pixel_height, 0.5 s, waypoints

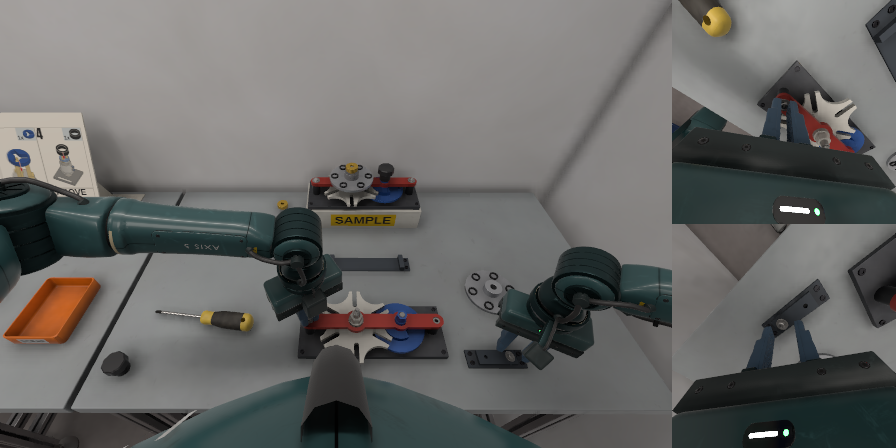R 306 524 212, 0 100 -1, -89 0 45, 30. L -48 498 259, 0 100 1, 86 0 50, 10. Base. Head 0 46. Camera 566, 0 72 70, 100 0 0

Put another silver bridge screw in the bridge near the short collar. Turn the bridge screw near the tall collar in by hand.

R512352025500500500486 L307315067500500500490 B500500500 E500500
